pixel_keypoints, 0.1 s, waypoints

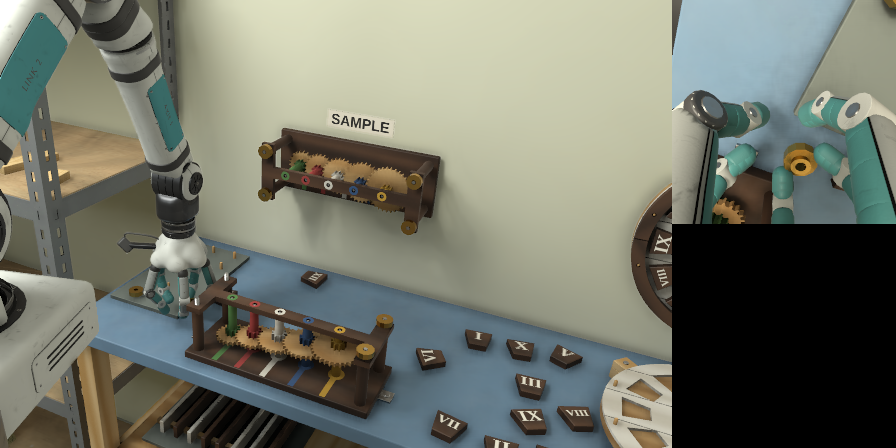R -296 150 1146, -8 90 42, 79 -20 58, 48, tips 0 -31 147, 30 -10 147, 20 26 147, -20 26 147, -30 -10 146. Base. Camera 688, 6 -90 -43

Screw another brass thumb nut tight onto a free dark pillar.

R366506534348586545375580533t500501499i500500500m493499498r506499499l500500500 B500500500
